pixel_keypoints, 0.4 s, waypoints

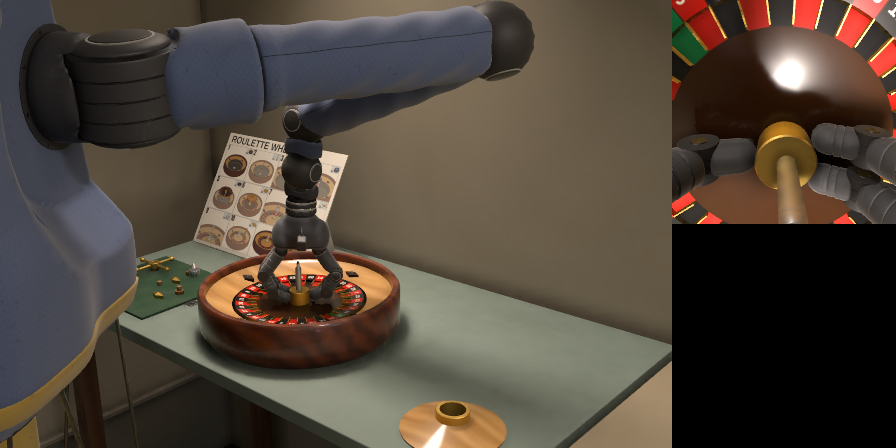R -72 147 1684, -3 95 31, -100 -3 -1, 35, tips 0 -30 159, 15 28 161, -15 28 161. Base. Camera 716, -3 -95 -31

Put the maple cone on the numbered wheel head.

R464524500480609500446608500t500494499i500506499m500506499 B500500500
